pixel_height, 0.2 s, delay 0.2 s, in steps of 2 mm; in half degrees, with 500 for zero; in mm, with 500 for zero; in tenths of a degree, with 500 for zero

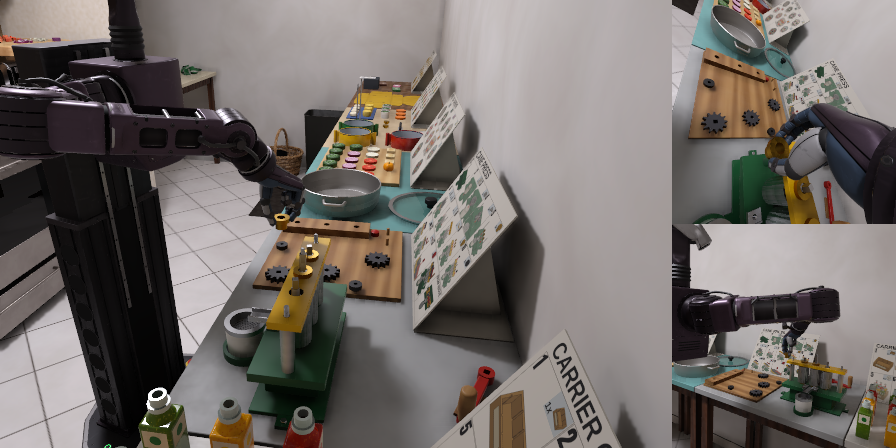R -93 364 786, 0 100 0, 73 -1 68, 25, tips 12 21 104, 20 58 105, 5 58 105, -8 35 47, -18 35 43. Base. Camera 1408, 1 43 90, 100 -2 0

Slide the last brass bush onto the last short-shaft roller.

R287222542500509501485t502517495i499490497m500492497r500500500l500499501 B500500500
